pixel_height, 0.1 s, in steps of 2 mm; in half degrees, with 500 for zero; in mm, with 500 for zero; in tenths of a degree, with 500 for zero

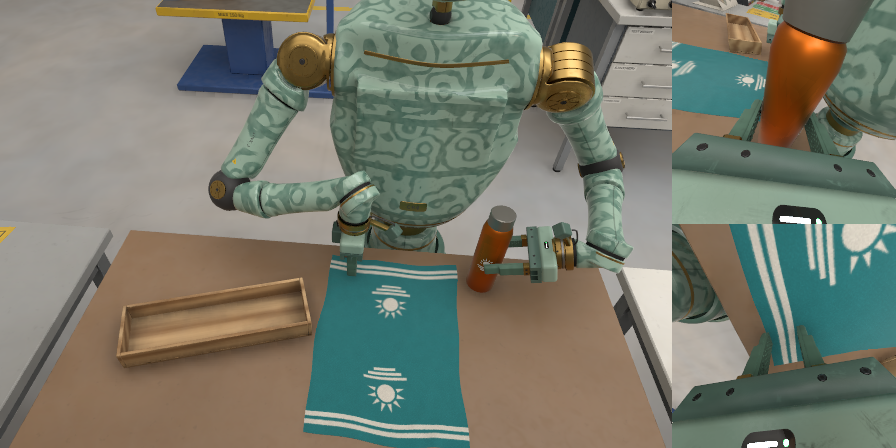R 41 814 682, 1 100 0, -13 0 -99, 36. L 320 737 637, -93 31 20, 21 0 98, 59. Base. Camera 1627, 0 71 70, 100 0 0

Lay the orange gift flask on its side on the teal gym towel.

R352263405500500500500 L491251452500500500490
